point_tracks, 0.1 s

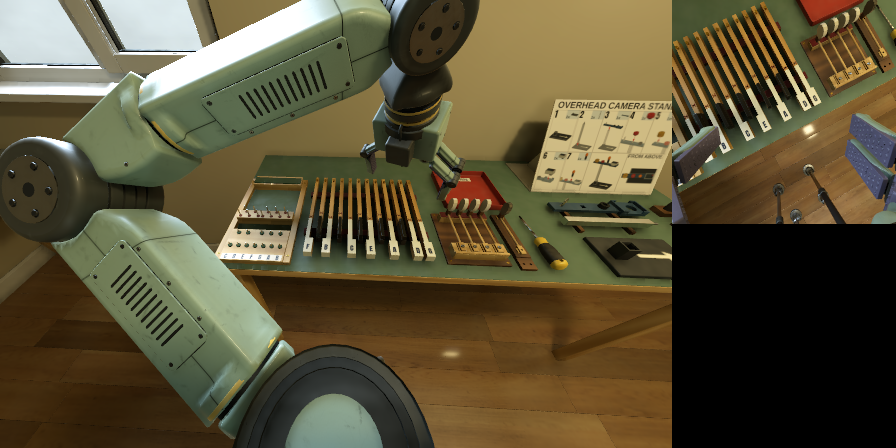R 127 -81 406, 24 39 89, 86 34 -38, 120. Camera 518, 0 -69 -73
0: (409.0, 127.4, 0.299)
1: (369.6, 168.6, 0.432)
2: (445.5, 189.4, 0.379)

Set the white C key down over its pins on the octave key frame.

0: (398.5, 127.8, 0.320)
1: (360.0, 162.5, 0.453)
2: (432.0, 177.9, 0.414)
